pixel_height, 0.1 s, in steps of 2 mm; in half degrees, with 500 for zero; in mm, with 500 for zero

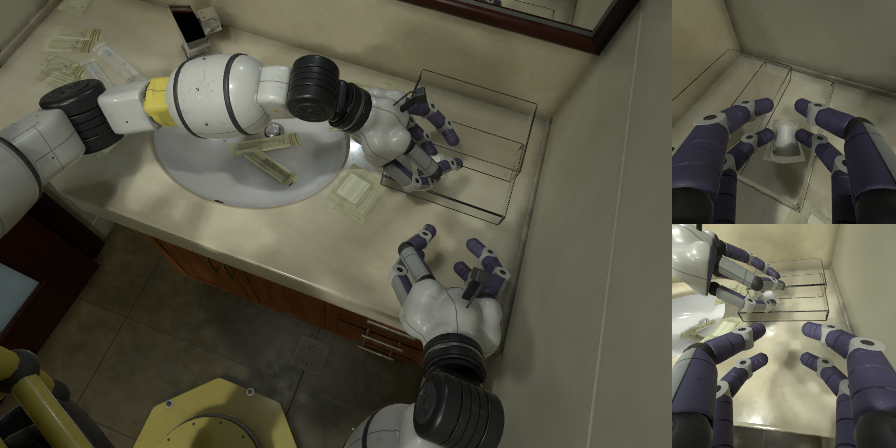R 219 773 292, 17 52 84, 96 11 -26, 59, tips 29 -42 234, 29 42 234, -29 42 234, -29 -42 234. L 239 800 522, 79 61 1, 1 0 -100, 33, tips 29 29 234, 29 -30 234, -29 -30 234, -29 33 234. Camera 1682, 2 91 41, 100 -2 0

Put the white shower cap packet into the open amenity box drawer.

R444252454500500500501t500500500i500500500m500500500r500500500 L439154443500500500503t500502500i500499500m500493501r500503500
